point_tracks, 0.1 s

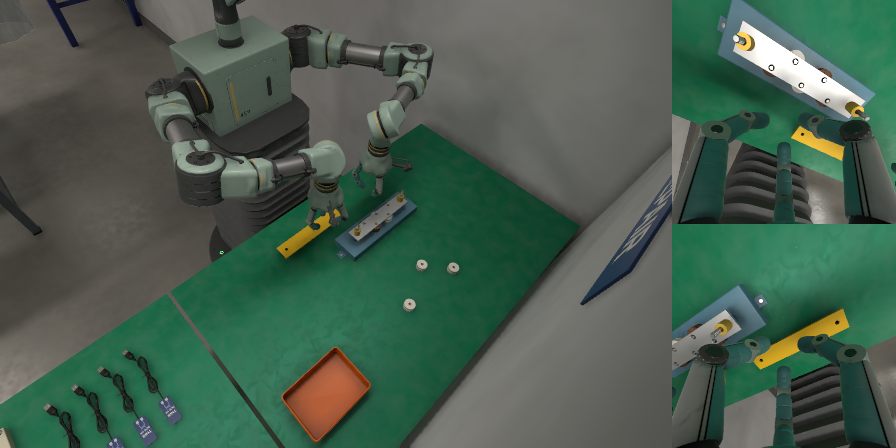R -32 -10 1044, -5 58 81, -96 -27 13, 37, tips 0 -26 145, 23 13 145, -23 13 145. L 108 -113 1126, -5 58 81, 22 80 -56, 38, tips 0 27 146, 23 -14 145, -23 -13 145. Base. Camera 1787, 4 -58 -81
0: (324.9, 191.7, 0.947)
1: (333.2, 222.0, 1.040)
2: (314.1, 216.7, 1.048)
3: (0.000, -0.026, 0.145)
4: (0.023, 0.013, 0.145)
5: (-0.023, 0.013, 0.145)
10: (376.0, 157.1, 1.029)
11: (373.2, 192.9, 1.110)
12: (367.9, 178.8, 1.142)
13: (0.000, 0.027, 0.146)
14: (0.023, -0.014, 0.145)
15: (-0.023, -0.013, 0.145)
base: (0.000, 0.000, 0.000)

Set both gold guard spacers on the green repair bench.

0: (354.0, 188.5, 0.958)
1: (358.9, 218.6, 1.051)
2: (341.6, 213.9, 1.058)
3: (0.000, -0.024, 0.146)
4: (0.022, 0.012, 0.145)
5: (-0.022, 0.013, 0.145)
10: (403.0, 154.1, 1.041)
11: (398.2, 189.0, 1.124)
12: (392.9, 176.6, 1.153)
13: (0.000, 0.025, 0.146)
14: (0.022, -0.013, 0.145)
15: (-0.021, -0.012, 0.146)
